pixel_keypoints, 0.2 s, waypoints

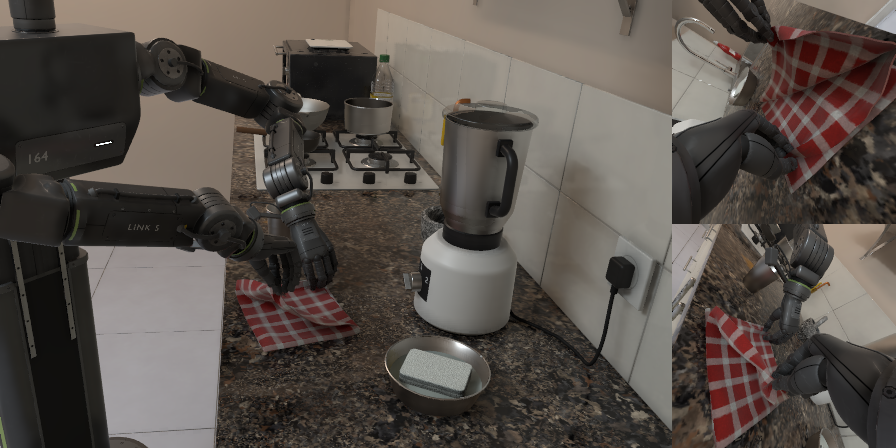R -92 100 973, 26 87 41, 45 -49 75, 0, tips 12 35 105, 19 43 106, 4 40 106, -11 38 102, -23 40 91. L -44 110 1139, 14 87 48, -40 -39 83, 6, tips 13 -30 104, 17 -48 105, 3 -50 105, -11 -50 102, -23 -49 92. Camera 569, 5 -92 -40

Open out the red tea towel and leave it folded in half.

R419494500438597498447584502t506537478i496477488m501490494r500500500l500501500 L466503500474581498478589502t500496500i500505500m500504500r500504500l500506500
